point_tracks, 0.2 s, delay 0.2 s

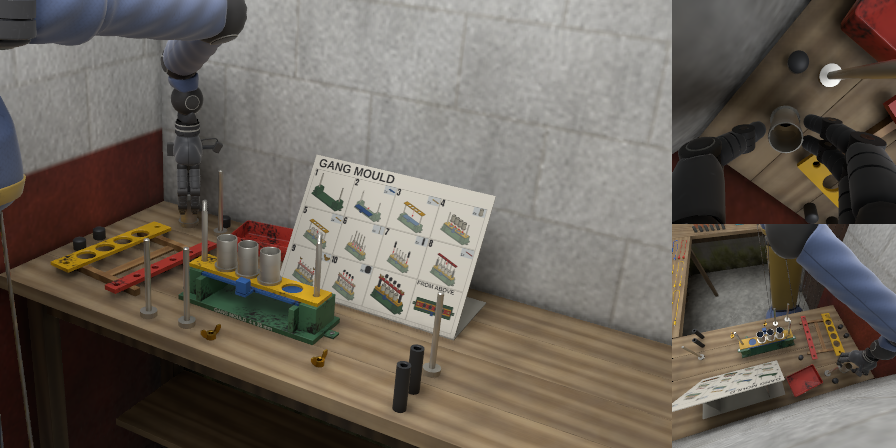R -371 -58 2132, -6 92 39, 19 40 -90, 48, tips 0 -36 177, 15 35 178, -15 35 178. Base. Camera 860, 6 -92 -39
0: (186.8, 154.7, 2.085)
1: (186.8, 195.1, 2.163)
2: (187.7, 205.2, 2.101)
3: (0.000, -0.036, 0.177)
4: (0.015, 0.035, 0.178)
5: (-0.015, 0.035, 0.178)
base: (0.000, 0.000, 0.000)

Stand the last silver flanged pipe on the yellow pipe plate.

0: (186.8, 154.7, 2.085)
1: (187.0, 197.0, 2.151)
2: (187.5, 203.2, 2.113)
3: (0.000, -0.016, 0.172)
4: (0.015, 0.019, 0.175)
5: (-0.015, 0.020, 0.175)
